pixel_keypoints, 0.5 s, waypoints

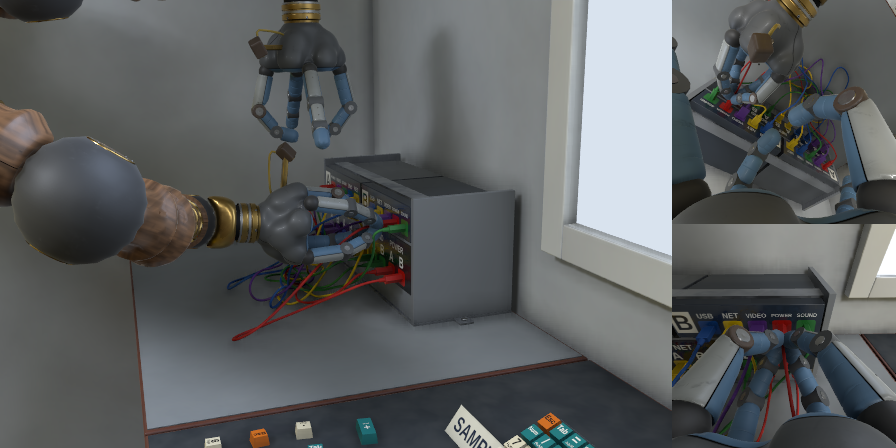R 54 3 1106, 96 2 30, 14 84 -52, 0, tips 0 -12 178, 9 1 178, -1 8 179, -9 1 178. L -48 -132 1120, 3 97 23, -98 7 -19, 22, tips 0 21 163, 144 0 159, 0 -21 162, -146 0 157. Base. Camera 1209, -3 -97 -23

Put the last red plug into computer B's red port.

R470498501543494499545507502t500518489i472500480m501471478r527499481 L466258503454373503483372503t500502500i502500498m500498500r500500500 B500500500
